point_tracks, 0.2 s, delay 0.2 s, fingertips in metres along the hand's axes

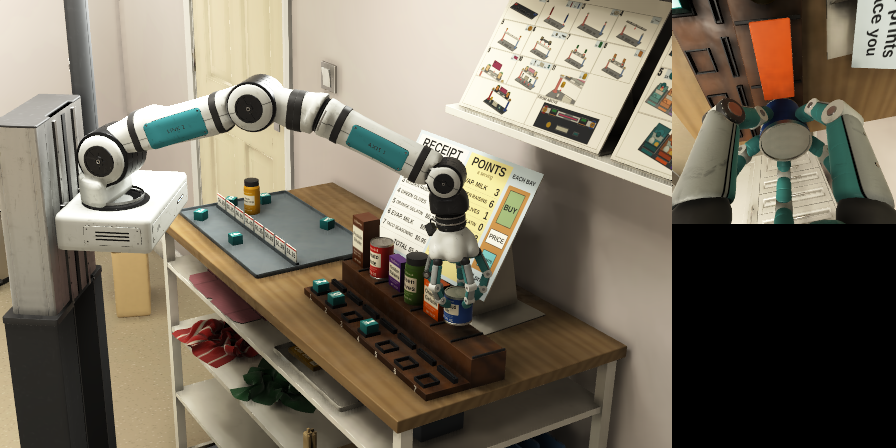R 248 146 1999, 13 94 32, 83 7 -55, 52, tips 0 -34 146, 33 -10 146, 20 28 146, -20 27 146, -31 -10 146. Base. Camera 1003, 0 -93 -36
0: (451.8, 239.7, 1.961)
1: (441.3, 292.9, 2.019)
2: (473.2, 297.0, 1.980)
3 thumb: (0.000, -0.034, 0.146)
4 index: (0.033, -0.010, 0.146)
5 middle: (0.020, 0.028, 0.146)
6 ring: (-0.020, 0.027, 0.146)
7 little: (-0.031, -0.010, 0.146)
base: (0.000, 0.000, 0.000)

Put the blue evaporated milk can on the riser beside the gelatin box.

0: (451.4, 244.8, 1.966)
1: (444.3, 298.2, 2.020)
2: (469.5, 301.4, 1.989)
3 thumb: (0.000, -0.014, 0.138)
4 index: (0.007, -0.001, 0.134)
5 middle: (0.005, 0.007, 0.135)
6 ring: (-0.004, 0.005, 0.134)
7 little: (-0.006, -0.002, 0.133)
